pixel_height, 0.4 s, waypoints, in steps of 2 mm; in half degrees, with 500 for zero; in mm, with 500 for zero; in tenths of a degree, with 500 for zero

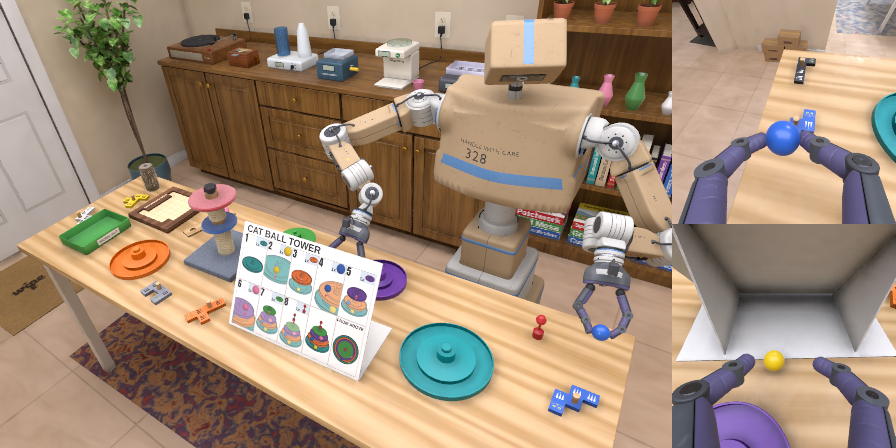R -64 893 1032, -44 63 -64, -82 0 57, 60, tips 0 -38 146, 0 38 146. L 514 840 717, -28 64 -71, -93 0 36, 29, tips 0 22 145, 0 -23 146. Base. Camera 1754, -5 58 81, 100 8 0

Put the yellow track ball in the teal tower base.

R341273424500500500496t500503500i500496500 L599329457500500500485t500472487i500543476 B500501500
